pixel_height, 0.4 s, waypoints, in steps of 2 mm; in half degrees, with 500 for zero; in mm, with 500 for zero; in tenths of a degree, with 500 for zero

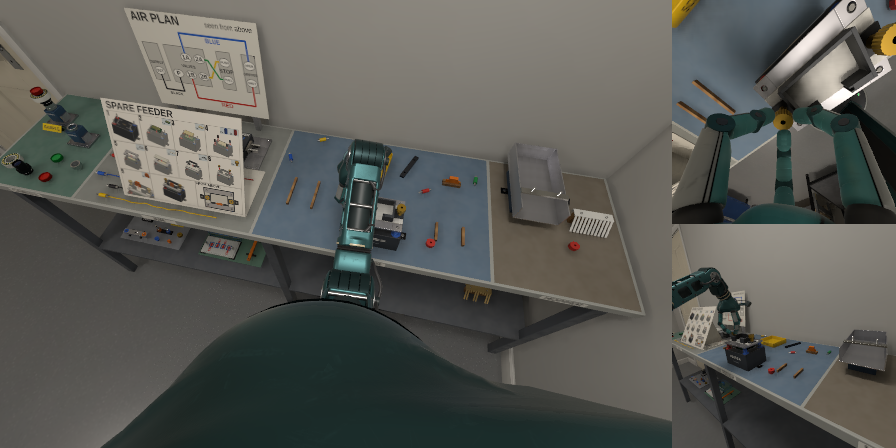R 50 678 490, 0 100 0, 10 0 -99, 23, tips 0 -21 151, 18 11 151, -15 8 149. Base. Camera 1688, 0 86 52, 100 0 0

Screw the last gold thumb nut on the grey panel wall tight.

R353198504499464500497t500501500i499499500m502499499
